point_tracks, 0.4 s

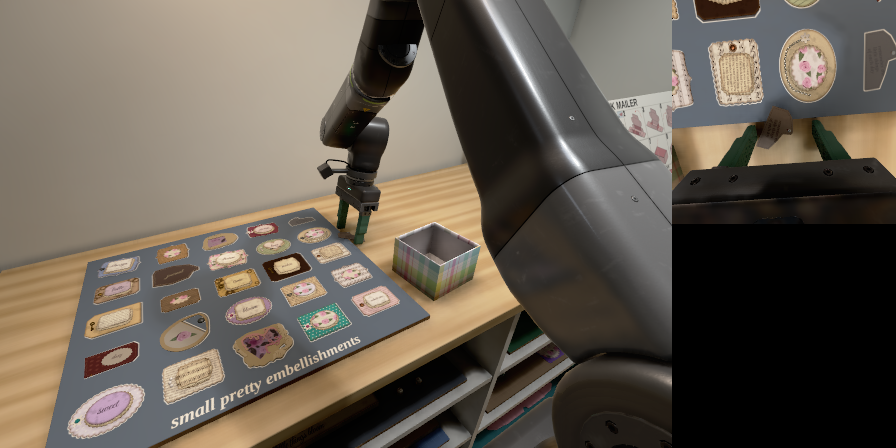R 32 17 760, -16 90 40, -47 -42 77, 71. Base. Camera 403, -1 -87 -49
0: (358.1, 181.4, 0.712)
1: (359.0, 239.0, 0.725)
2: (339.4, 221.9, 0.795)
base: (0.000, 0.000, 0.000)

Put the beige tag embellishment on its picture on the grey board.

0: (358.4, 181.6, 0.711)
1: (358.7, 238.4, 0.728)
2: (340.3, 222.4, 0.793)
